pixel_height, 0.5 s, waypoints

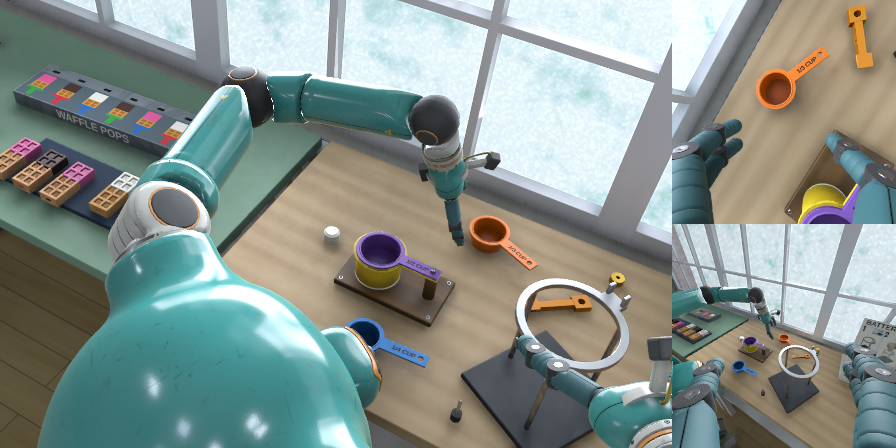R 287 579 422, 4 37 93, 99 -11 0, 126, tips 0 -75 146, 12 74 147, -12 74 147. L 248 879 909, 31 93 18, -2 20 -98, 92, tips 0 55 146, 12 -54 147, -12 -54 147. Base. Camera 988, 4 71 70, 100 -5 0

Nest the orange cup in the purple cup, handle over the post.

R606344409500500500500 L494206088488517526501t500500500i500500501m500500500 B500500500
